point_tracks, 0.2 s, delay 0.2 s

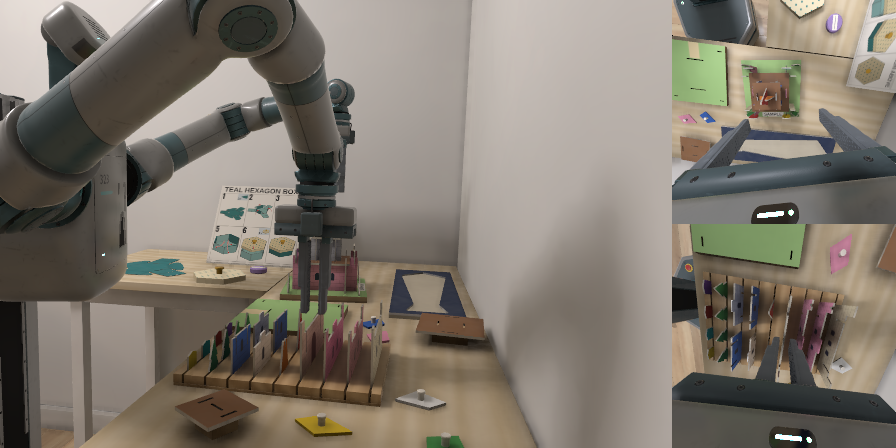R -37 136 855, -3 99 10, 99 5 -16, 18. L 2 -104 1439, -3 99 10, -11 -11 99, 128. Base. Camera 340, 3 -99 -11
0: (314.8, 233.1, 0.843)
1: (301.8, 303.5, 0.858)
2: (324.0, 305.2, 0.852)
10: (337.0, 143.1, 1.427)
11: (332.9, 185.3, 1.512)
12: (339.0, 187.2, 1.366)
base: (0.000, 0.000, 0.000)

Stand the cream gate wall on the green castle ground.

0: (314.1, 253.1, 0.846)
1: (301.2, 322.9, 0.862)
2: (323.4, 324.7, 0.856)
10: (337.2, 143.1, 1.427)
11: (333.1, 185.4, 1.512)
12: (339.2, 187.2, 1.366)
